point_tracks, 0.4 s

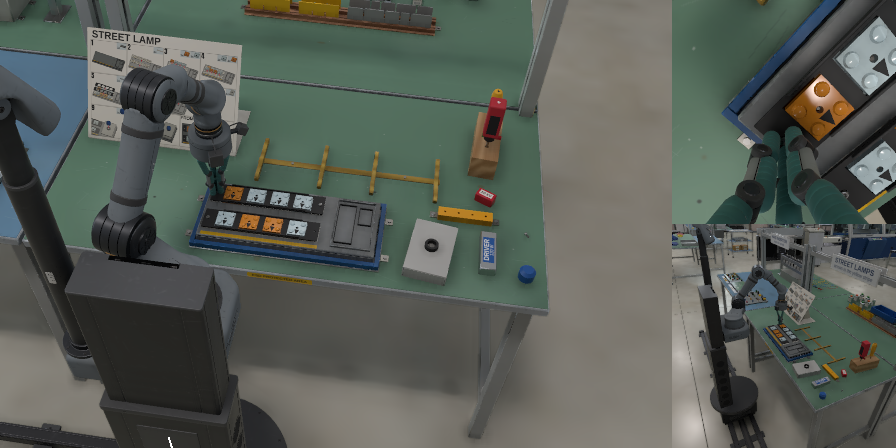R -304 -91 1892, -4 65 76, 98 17 -10, 7. Base. Camera 1453, 3 -65 -76
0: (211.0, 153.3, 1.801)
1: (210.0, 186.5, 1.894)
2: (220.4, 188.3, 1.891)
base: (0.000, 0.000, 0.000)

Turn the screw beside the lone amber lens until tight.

0: (211.0, 153.3, 1.801)
1: (211.4, 186.7, 1.893)
2: (219.0, 188.1, 1.891)
